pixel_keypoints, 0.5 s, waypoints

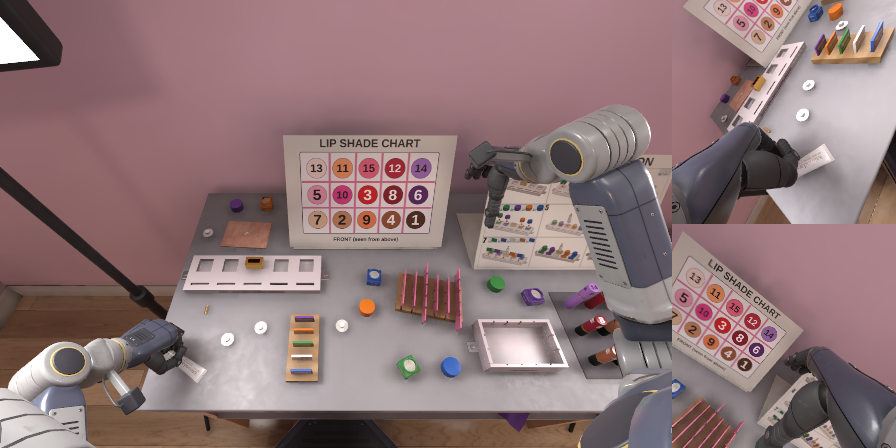R 266 -51 572, 0 61 79, 0 -79 61, 96, tips 15 -12 123, 21 106 124, 4 106 125, -13 107 122, -28 104 102. L -343 279 652, -7 66 75, -47 64 -61, 0, tips 38 -64 87, 16 -61 128, 6 -46 90, -11 -47 94, -30 -49 91. Base. Head 0 53. Camera 730, 0 -61 -80

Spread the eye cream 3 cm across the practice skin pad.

R671378499 L316658500333698500340685500t483520493i501513497m500503484r501506472l508510469 B499501500
